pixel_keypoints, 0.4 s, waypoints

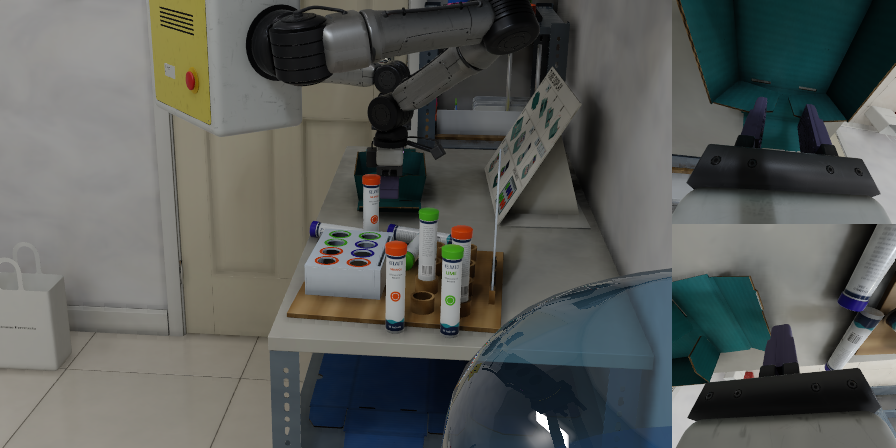R 111 -66 1950, 0 94 34, -7 34 -94, 0. L 135 -187 2281, 1 94 34, -100 -2 7, 41. Base. Camera 1528, 0 -94 -34

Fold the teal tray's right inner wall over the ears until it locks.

R553368500 L554316501539388501567388500 B500500500
